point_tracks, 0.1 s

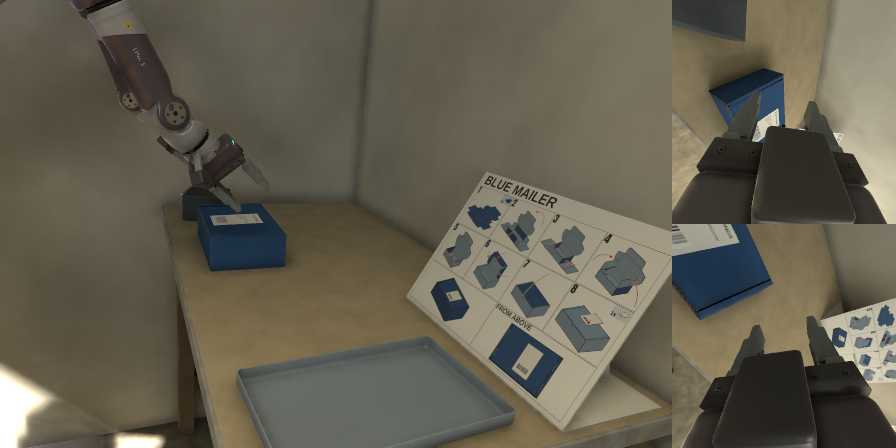R -171 -60 1001, 53 58 62, 81 -57 -15, 62. L -328 -169 1302, 69 61 38, 71 -68 -19, 64. Base. Camera 1235, 8 -95 -29
0: (207.0, 152.4, 0.926)
1: (232.4, 204.7, 1.007)
2: (264.7, 180.9, 0.995)
10: (169.2, 125.0, 1.256)
11: (218.2, 145.4, 1.294)
12: (196.7, 168.6, 1.310)
base: (0.000, 0.000, 0.000)

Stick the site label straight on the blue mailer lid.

0: (194.5, 140.8, 0.905)
1: (224.1, 197.8, 0.978)
2: (258.2, 170.7, 0.958)
10: (167.7, 115.6, 1.292)
11: (215.7, 135.8, 1.331)
12: (193.4, 158.3, 1.354)
